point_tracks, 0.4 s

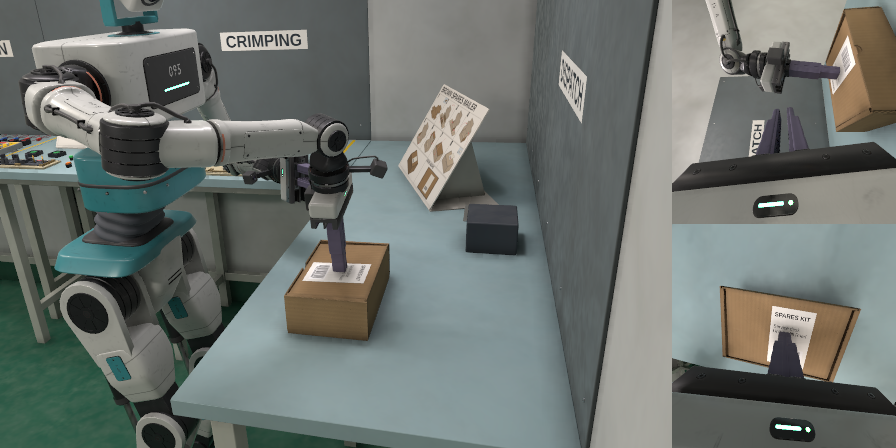R 7 74 1061, 10 84 53, -22 53 -81, 0. L -11 -82 1140, 57 22 -79, 0 96 27, 12. Base. Camera 564, -5 -92 -38
0: (332.3, 207.6, 0.998)
1: (339.7, 259.8, 1.070)
2: (337.4, 266.2, 1.053)
10: (298.3, 172.6, 1.235)
11: (329.2, 189.8, 1.144)
12: (329.2, 173.9, 1.136)
base: (0.000, 0.000, 0.000)

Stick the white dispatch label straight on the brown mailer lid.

0: (331.7, 208.1, 0.999)
1: (339.0, 260.1, 1.071)
2: (336.7, 266.5, 1.054)
10: (298.5, 172.2, 1.235)
11: (329.5, 189.1, 1.144)
12: (329.5, 173.3, 1.135)
